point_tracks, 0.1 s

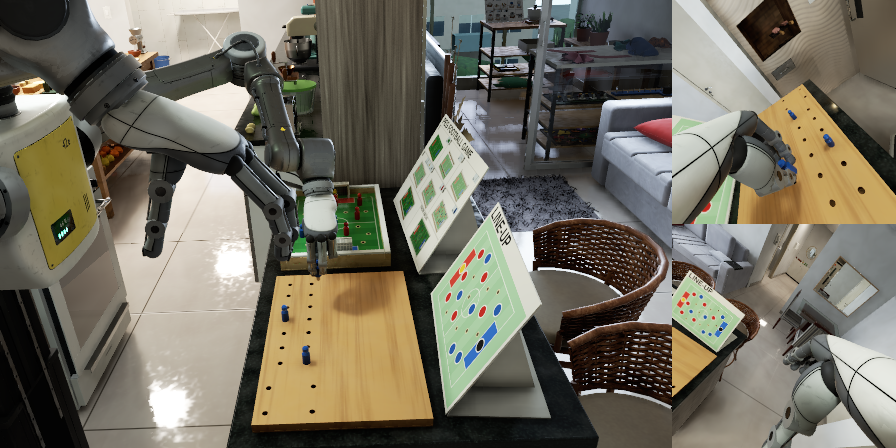R -110 13 532, 5 89 45, 100 -4 -2, 104, tips 9 -10 133, 25 112 135, 7 113 135, -11 113 131. L -38 89 1193, 6 89 45, -10 -44 89, 6, tips 17 -39 135, 26 -62 136, 7 -61 135, -10 -45 64. Base. Camera 730, -5 -89 -45
0: (197.8, 112.2, 0.477)
1: (152.3, 239.9, 0.533)
2: (283.4, 234.9, 0.531)
3: (0.009, -0.010, 0.133)
4: (0.025, 0.112, 0.135)
5: (0.007, 0.113, 0.135)
6: (-0.011, 0.113, 0.131)
10: (312.7, 213.8, 1.139)
11: (316.3, 262.1, 1.204)
12: (317.3, 268.4, 1.181)
13: (0.017, -0.039, 0.135)
14: (0.026, -0.062, 0.136)
15: (0.007, -0.061, 0.135)
16: (-0.010, -0.045, 0.064)
base: (0.000, 0.000, 0.000)

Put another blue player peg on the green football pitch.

0: (199.2, 111.3, 0.479)
1: (153.6, 238.8, 0.535)
2: (284.4, 233.9, 0.532)
10: (323.6, 200.0, 1.183)
11: (326.3, 247.9, 1.245)
12: (327.1, 252.4, 1.228)
13: (0.018, -0.048, 0.132)
14: (0.025, -0.055, 0.134)
15: (0.007, -0.059, 0.134)
16: (-0.011, -0.045, 0.063)
